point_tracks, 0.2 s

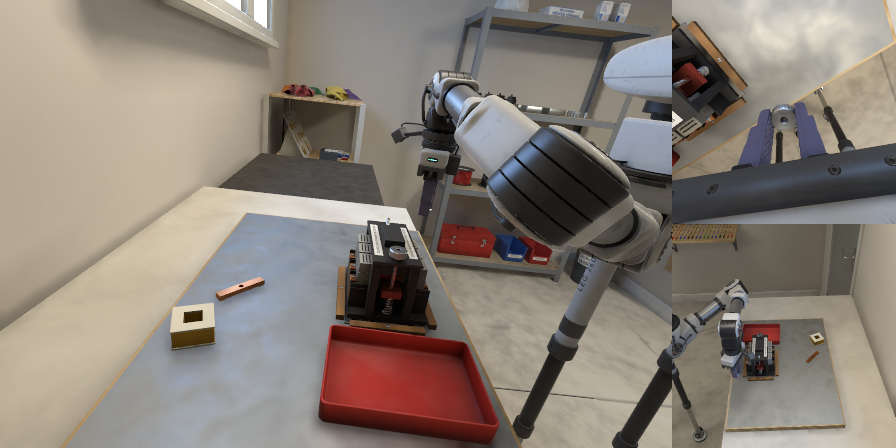R 183 -34 706, -10 92 37, 38 -31 87, 24. Base. Camera 364, 10 -92 -38
0: (437.1, 147.6, 0.662)
1: (423.0, 209.5, 0.687)
2: (426.2, 203.7, 0.725)
base: (0.000, 0.000, 0.000)

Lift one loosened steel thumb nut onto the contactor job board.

0: (433.9, 166.9, 0.678)
1: (417.0, 224.8, 0.712)
2: (426.6, 222.0, 0.733)
